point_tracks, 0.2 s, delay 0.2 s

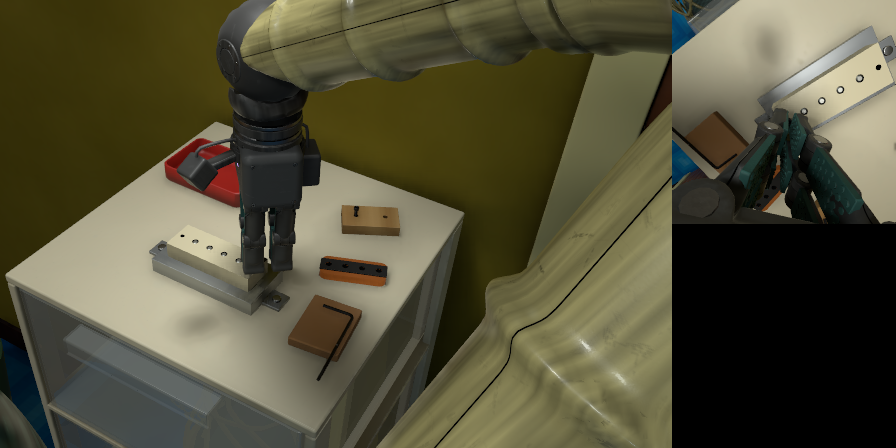R -73 30 771, -7 77 63, -21 -63 75, 5. Camera 1446, 7 -78 -63
0: (266.5, 156.9, 0.695)
1: (267.4, 259.7, 0.761)
2: (264.0, 244.0, 0.780)

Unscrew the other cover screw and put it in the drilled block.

0: (258.6, 153.2, 0.704)
1: (265.8, 250.4, 0.777)
2: (248.9, 244.6, 0.782)
